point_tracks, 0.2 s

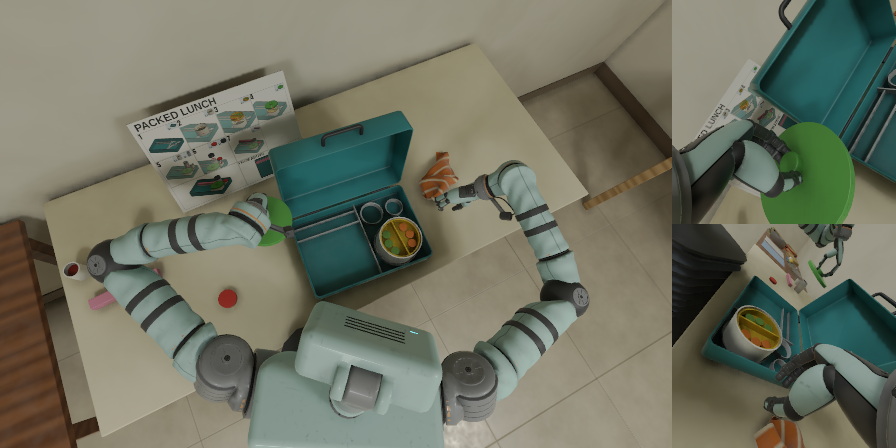R 316 -46 994, -5 32 95, -100 -8 -3, 24, tips 13 21 105, 17 57 106, 3 58 105. L -174 -14 851, -5 41 91, 12 91 -41, 21, tips 13 -24 104, 17 -58 105, 3 -55 105. Base. Camera 1823, 5 -32 -95
0: (464.1, 189.1, 0.880)
1: (455.0, 207.1, 0.994)
2: (439.6, 205.9, 0.993)
3: (0.013, 0.021, 0.105)
4: (0.017, 0.057, 0.106)
5: (0.003, 0.058, 0.105)
10: (255.0, 192.6, 0.742)
11: (263.2, 224.8, 0.843)
12: (262.6, 209.7, 0.859)
13: (0.013, -0.024, 0.104)
14: (0.017, -0.058, 0.105)
15: (0.003, -0.055, 0.105)
base: (0.000, 0.000, 0.000)

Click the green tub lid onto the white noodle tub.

0: (464.1, 189.1, 0.880)
1: (455.1, 207.1, 0.994)
2: (439.5, 205.9, 0.993)
10: (277.9, 201.2, 0.734)
11: (282.0, 228.6, 0.840)
12: (282.8, 218.6, 0.850)
13: (0.016, -0.053, 0.090)
14: (0.017, -0.037, 0.097)
15: (0.004, -0.046, 0.101)
